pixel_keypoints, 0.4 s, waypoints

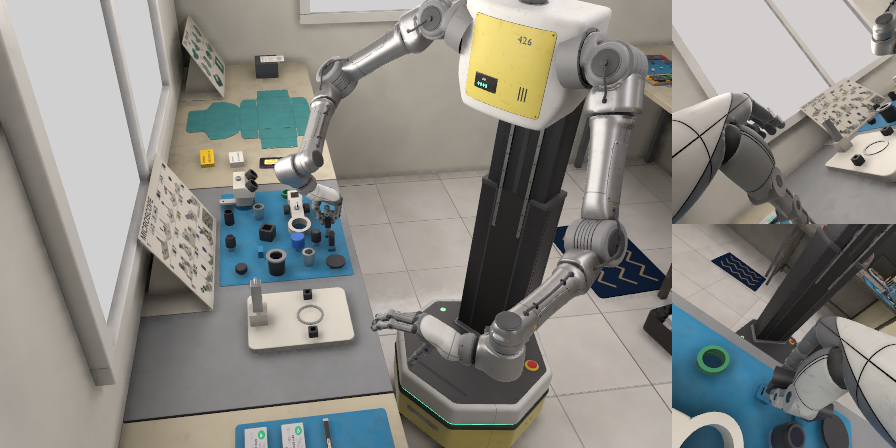R -25 -12 1841, 0 80 59, 99 -8 11, 4, tips 16 35 134, 18 64 135, 7 47 71, -11 45 63. L 132 252 1290, -70 37 61, 62 75 24, 104, tips 9 10 133, 25 -112 135, 6 -113 135, -11 -113 131. Base. Camera 1891, 1 -81 -59

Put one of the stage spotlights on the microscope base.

R490432477487481479492481477t502517495i502485494m500501497r500501498 L603648500t500500500m500500500 B500500500
